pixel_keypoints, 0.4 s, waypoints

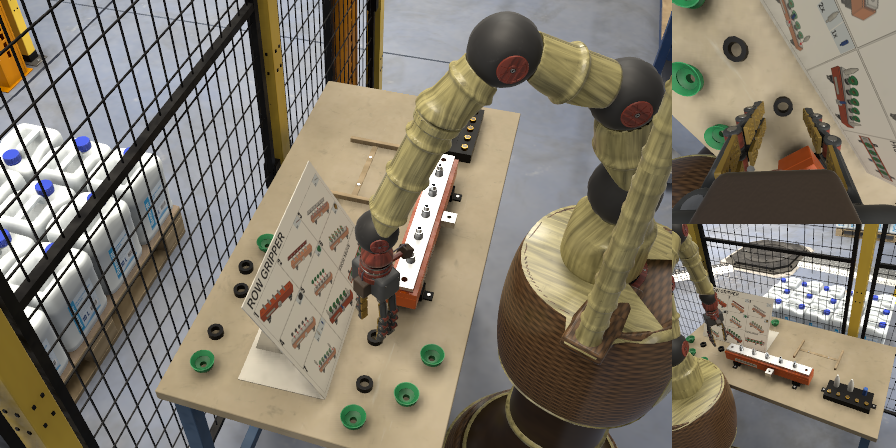R 81 204 1524, 2 69 72, -66 -53 53, 55. Base. Camera 2136, -2 -69 -72

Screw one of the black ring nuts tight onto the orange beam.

R539612525550678524526647523 B500500500
